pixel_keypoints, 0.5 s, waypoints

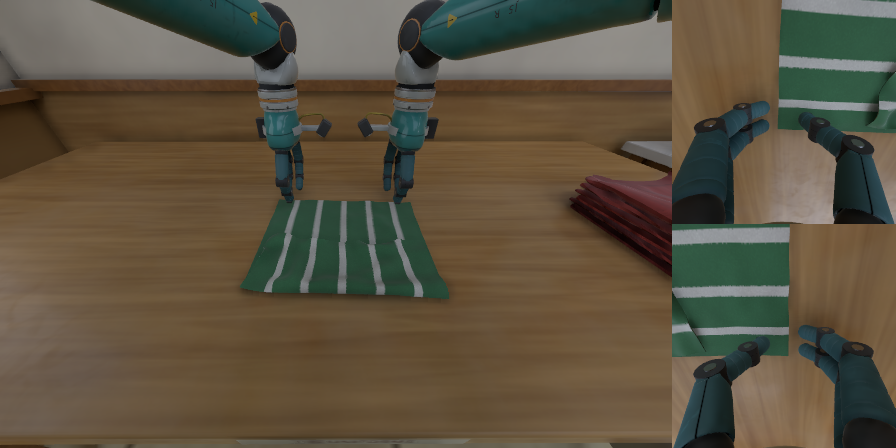R 118 -68 449, -1 79 62, 1 -62 79, 31, tips 0 -25 145, 12 24 147, -12 24 146. L -90 -72 456, 0 79 61, -3 61 -79, 32, tips 0 25 145, 12 -24 147, -12 -24 146. Base. Head 0 38. Camera 1058, 0 -79 -62

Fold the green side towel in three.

R570367515561468518557450507t500500500i500501500m500500500 L446368519451470511457448520t500501500i500499500m500500500 B500500500
